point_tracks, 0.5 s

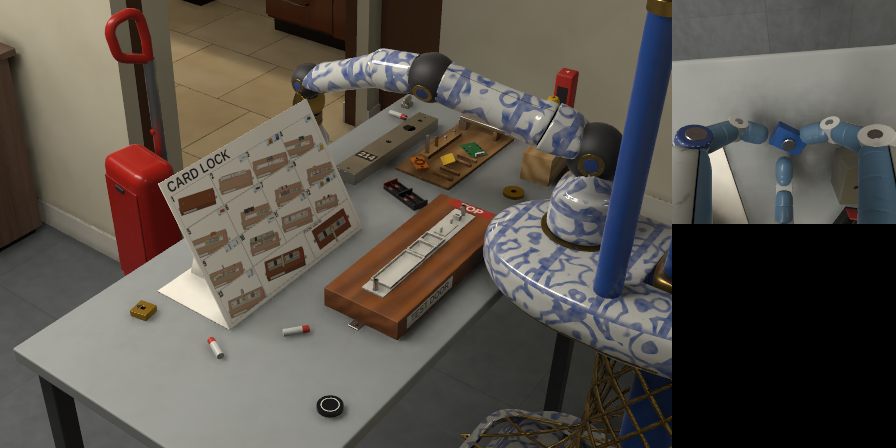R -60 -102 2168, 0 82 57, 95 -18 27, 35, tips 0 -26 133, 22 13 132, -22 13 133. Base. Camera 1151, 0 -83 -56
0: (308.3, 132.9, 2.100)
1: (297.5, 180.8, 2.160)
2: (320.5, 176.6, 2.175)
3: (0.000, -0.026, 0.133)
4: (0.022, 0.013, 0.132)
5: (-0.022, 0.013, 0.133)
base: (0.000, 0.000, 0.000)

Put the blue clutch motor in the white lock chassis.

0: (308.4, 136.9, 2.105)
1: (298.7, 184.4, 2.167)
2: (319.3, 180.6, 2.180)
3: (0.000, -0.022, 0.133)
4: (0.019, 0.012, 0.132)
5: (-0.019, 0.010, 0.133)
